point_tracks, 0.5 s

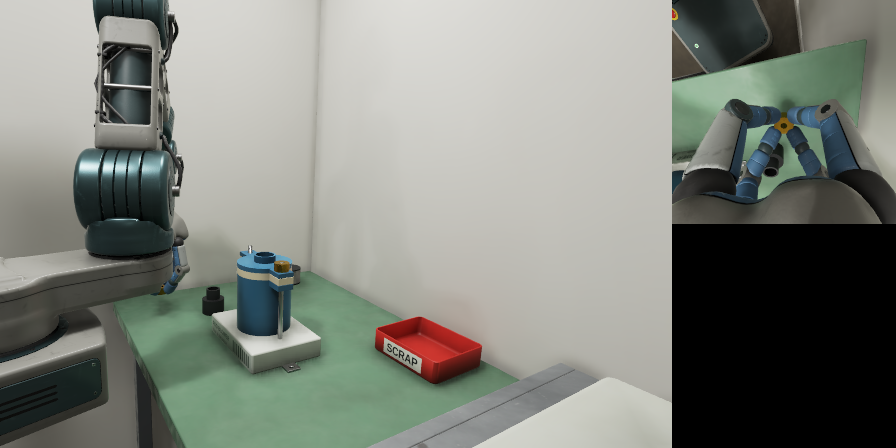R -360 125 924, -4 98 18, 38 -16 91, 18, tips 0 -19 156, 19 0 157, 0 18 156, -18 0 156. Base. Camera 375, 5 -98 -19
0: (158.5, 226.7, 0.902)
1: (153.6, 286.4, 0.907)
2: (167.1, 281.3, 0.942)
3: (0.000, -0.019, 0.156)
4: (0.019, 0.000, 0.157)
5: (0.000, 0.018, 0.156)
6: (-0.018, 0.000, 0.156)
base: (0.000, 0.000, 0.000)

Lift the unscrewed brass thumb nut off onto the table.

0: (156.0, 247.0, 0.912)
1: (150.1, 305.5, 0.919)
2: (164.5, 300.4, 0.951)
3: (0.000, -0.020, 0.156)
4: (0.020, 0.000, 0.157)
5: (0.000, 0.019, 0.156)
6: (-0.019, 0.000, 0.156)
